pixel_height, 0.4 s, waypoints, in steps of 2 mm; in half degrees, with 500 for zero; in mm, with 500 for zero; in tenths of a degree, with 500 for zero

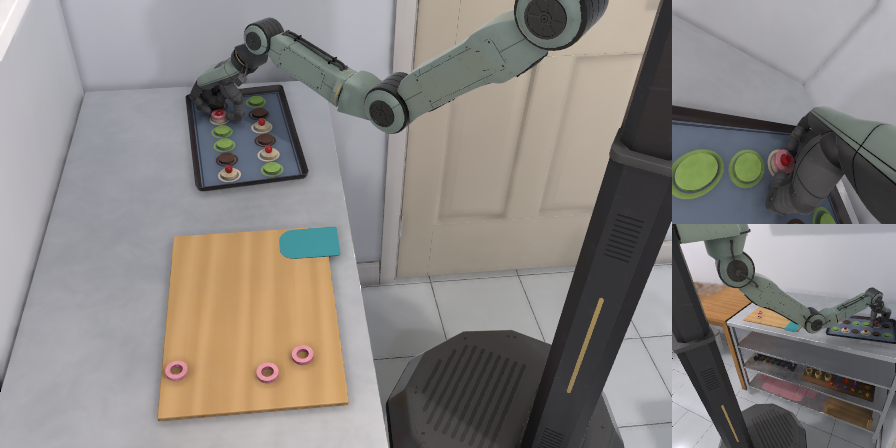R -278 986 1492, -2 100 1, -92 -2 39, 24, tips 22 26 128, 22 86 130, 8 52 87, -13 48 77. Base. Camera 1796, 0 67 75, 100 0 0

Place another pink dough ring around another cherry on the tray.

R218112411500500500501t500500501i500500500m500500503r500500502 B500500500
